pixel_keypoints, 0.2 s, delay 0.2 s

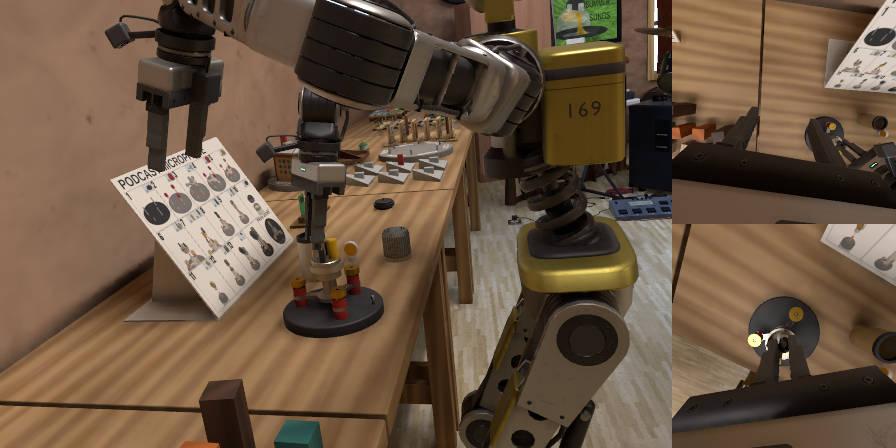R -35 17 1009, -5 98 20, -43 -20 88, 14. L -205 -90 793, -18 90 40, 39 -31 87, 67. Base. Camera 1256, -13 -95 -28

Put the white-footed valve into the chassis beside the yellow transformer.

R482415503481525509476521497 L348255500 B500500500
